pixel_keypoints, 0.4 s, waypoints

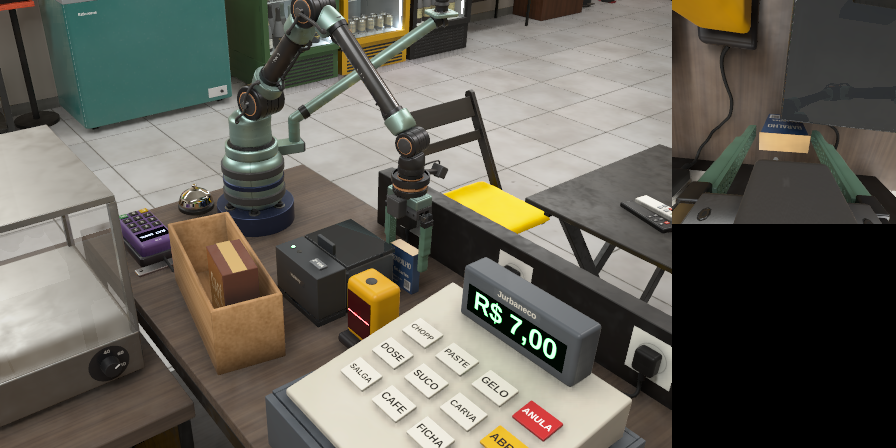R 134 59 1349, 0 87 50, -60 -40 69, 80. Camera 791, -1 -87 -49

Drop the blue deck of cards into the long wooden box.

R572469504586567504552534503
